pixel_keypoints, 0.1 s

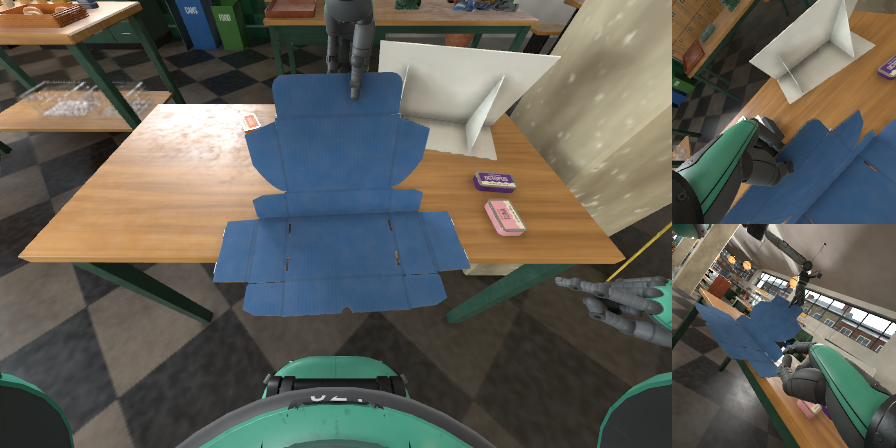R 403 134 372, -47 10 88, -56 -80 -21, 0, tips 33 78 95, 29 110 121, 5 40 64, -10 37 58, -22 37 55. L 35 -236 399, -4 76 65, -19 64 -75, 0, tips 15 -41 125, 20 -55 125, 4 -52 126, -12 -49 121, -27 -49 109. Base. Head 0 46. Camera 1262, 0 -58 -81

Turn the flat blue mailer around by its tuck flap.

R871651500t500500500i500500500m500500500r500500500l500500500 L532158501521302501523299501t499479491i501512495m501507496r500500499l500500500
